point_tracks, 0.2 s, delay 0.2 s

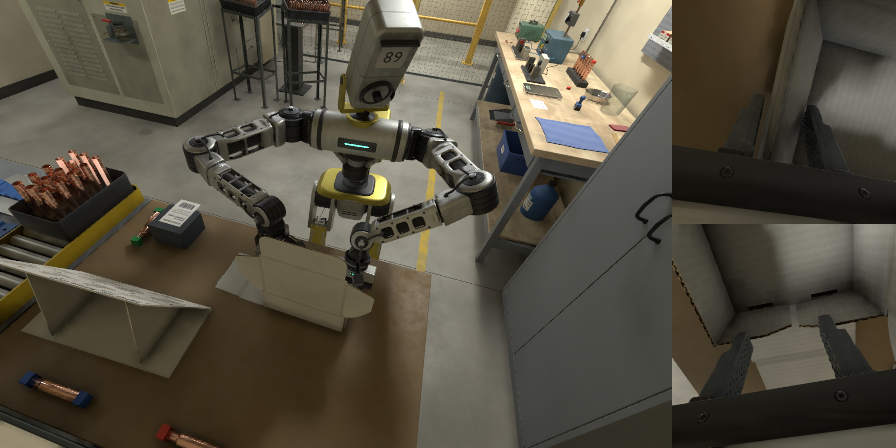R -173 116 897, -7 70 71, -29 67 -69, 62. L 33 218 889, -17 89 42, -95 -26 16, 37. Base. Camera 1630, 7 -71 -70
0: (271.4, 235.4, 0.812)
1: (280.4, 253.2, 0.926)
2: (268.3, 275.0, 0.869)
10: (354.9, 264.4, 0.839)
11: (337.0, 296.9, 0.894)
12: (356.4, 302.9, 0.885)
base: (0.000, 0.000, 0.000)

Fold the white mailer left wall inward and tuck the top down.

0: (271.1, 237.0, 0.816)
1: (280.1, 254.4, 0.930)
2: (267.4, 277.1, 0.870)
10: (357.3, 265.8, 0.850)
11: (344.2, 301.5, 0.893)
12: (352.4, 304.0, 0.889)
